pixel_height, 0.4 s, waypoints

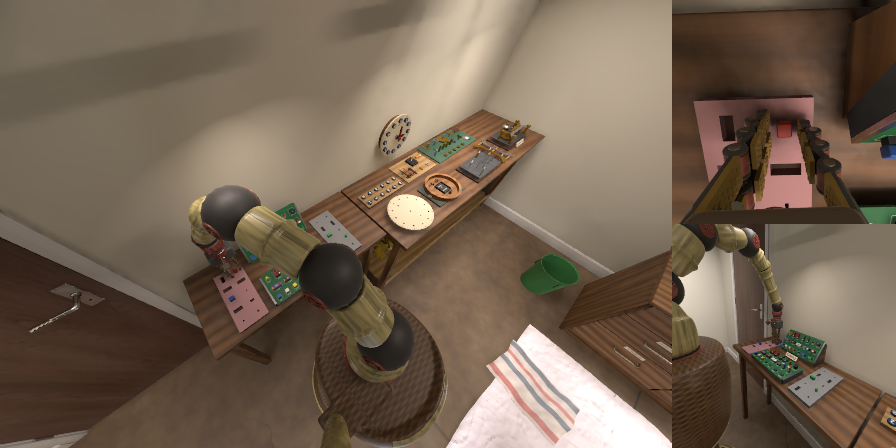R -445 922 423, 0 100 0, 77 0 63, 28. Base. Camera 958, 0 81 59, 100 -1 0

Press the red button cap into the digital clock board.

R233269036500500500480 B500500500
